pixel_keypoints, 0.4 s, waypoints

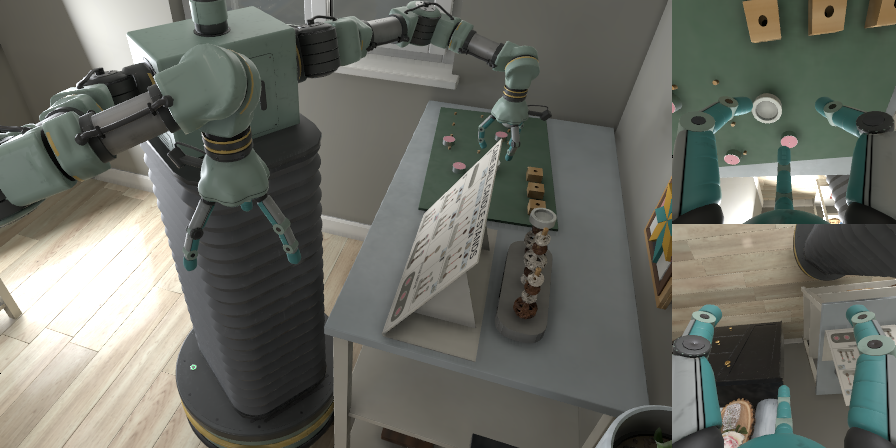R -133 21 730, 0 76 65, 82 -37 44, 142, tips 0 -82 147, 71 41 147, -71 41 147. L 465 -216 1416, 0 77 64, 15 63 -76, 80, tips 0 48 146, 41 -24 146, -42 -24 147. Base. Camera 857, 0 -76 -65

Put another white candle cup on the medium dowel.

R397417500355554500455489500 L663337540662408537648378539t500500500i501500500m500500500 B500500500
